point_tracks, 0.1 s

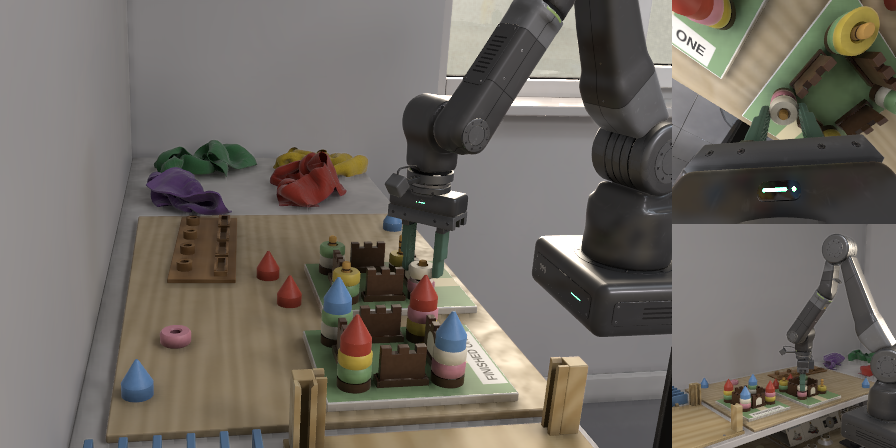R 134 64 1259, -4 95 31, -82 -21 53, 41. Base. Camera 1339, 4 -95 -31
0: (428.0, 189.3, 1.223)
1: (439.4, 269.0, 1.243)
2: (404.8, 259.8, 1.275)
base: (0.000, 0.000, 0.000)

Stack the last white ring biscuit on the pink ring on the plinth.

0: (427.8, 194.2, 1.225)
1: (442.3, 274.6, 1.242)
2: (401.5, 263.6, 1.280)
